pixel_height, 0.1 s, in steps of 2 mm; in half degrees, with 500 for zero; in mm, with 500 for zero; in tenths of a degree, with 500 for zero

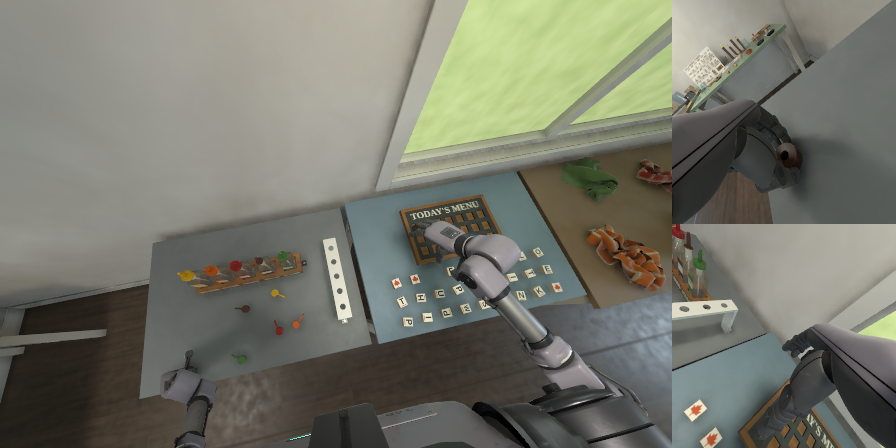R 285 698 197, 0 100 0, -60 0 80, 96, tips 15 -12 123, 26 105 124, 5 106 125, -16 106 122, -40 102 103. L -568 1011 -211, 0 100 0, 98 0 20, 34, tips 15 -20 124, 22 -69 126, 5 -68 125, -11 -40 66, -27 -38 60. Base. Camera 1789, 0 93 36, 100 0 0

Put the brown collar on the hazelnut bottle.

R425245546t500500500i500500500r500500500 L185371390500500500483t501485498i499508499m500504498r500499497l500500498 B500500500
